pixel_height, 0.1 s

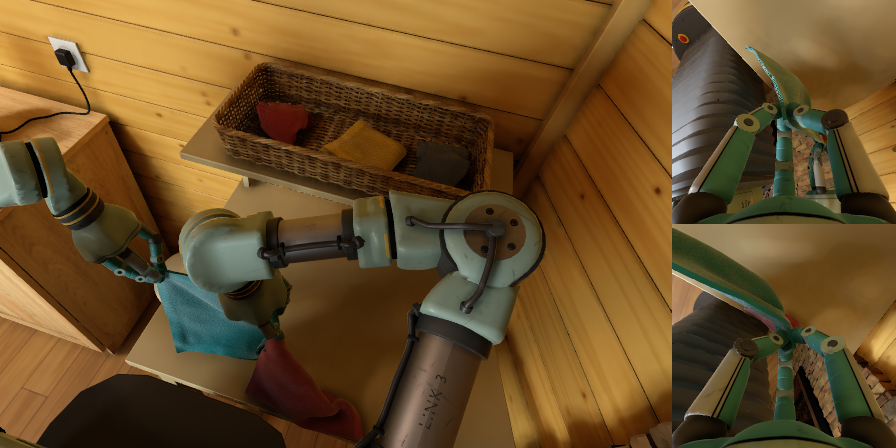R -64 601 278, 16 98 14, 97 -13 -21, 3, tips 0 -1 146, 10 11 148, -9 8 147. L -264 600 343, 40 91 -10, 29 -3 96, 0, tips 0 11 147, 5 -2 149, -4 -1 148. Base. Camera 874, 6 79 61, 100 -7 0

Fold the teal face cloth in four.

R269312273501500500548t500533472i461472457m537475460 L154272273501500500558t500466475i457524451m542523452 B500500500
